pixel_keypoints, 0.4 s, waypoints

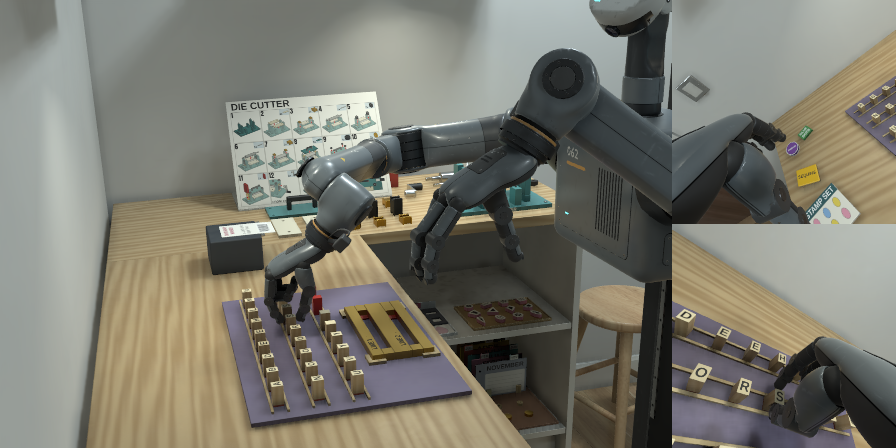R -79 154 1426, 3 95 30, -100 1 9, 7, tips 17 30 124, 25 64 125, 6 44 75, -13 40 67. L 153 39 959, 4 95 31, 96 -12 24, 96, tips 17 13 122, 29 -106 123, 6 -107 125, -18 -107 121. Camera 1449, -4 -95 -31

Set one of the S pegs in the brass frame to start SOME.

R450538501459636501448636501t501504499i500497499m500500500r500500501 L631399500675540500583559500
